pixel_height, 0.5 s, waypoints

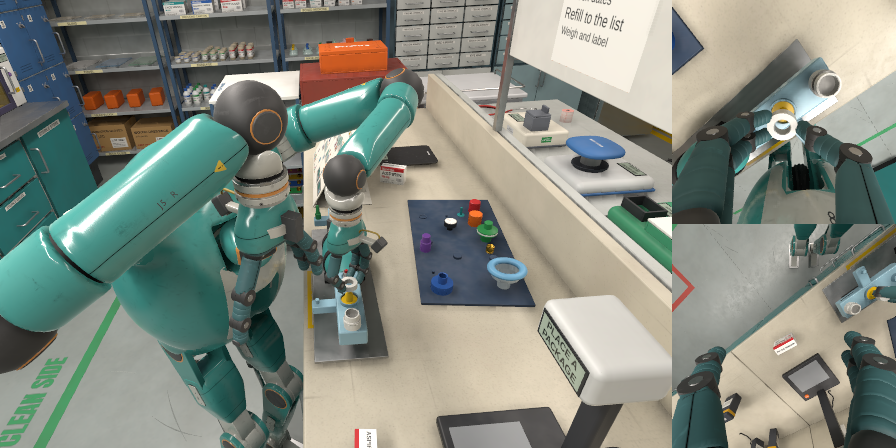R -91 369 408, 0 100 0, 51 0 86, 126, tips 0 -75 146, 12 74 147, -12 74 147. L -1 552 645, 0 100 1, -63 1 -78, 25, tips 0 21 145, 12 -21 146, -12 -21 147. Base. Camera 694, -2 54 84, 100 5 0

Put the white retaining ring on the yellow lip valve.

R278294324500500500500 L347283132500500500486t500489497i500507497m500509498 B500500500
